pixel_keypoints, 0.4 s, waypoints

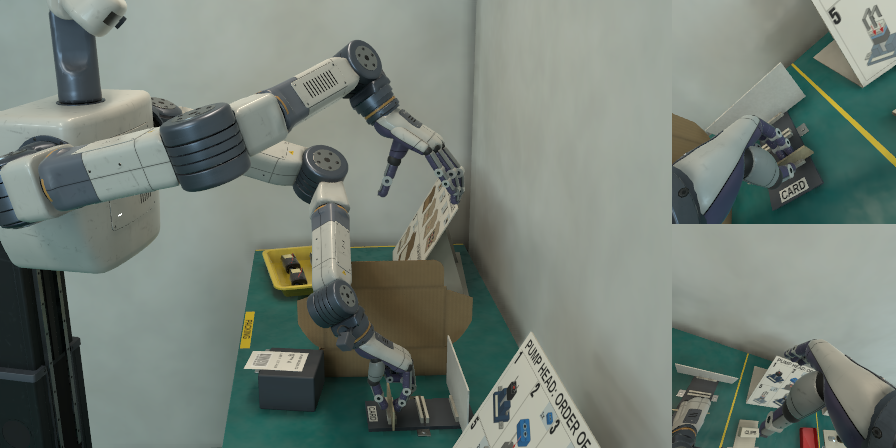R 134 -52 1354, 2 95 31, 97 6 -24, 96, tips 15 -12 123, 21 106 124, 4 106 125, -13 107 122, -28 104 102. L 103 330 1565, 2 95 31, -100 3 -2, 9, tips 15 -33 124, 23 -57 126, 7 -57 126, -10 -40 66, -21 -39 60. Base. Camera 846, -2 -95 -31

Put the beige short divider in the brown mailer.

R583340500 L554678500549766500560766500t500494500i500507500m500506500r500500500l500500500 B500500500
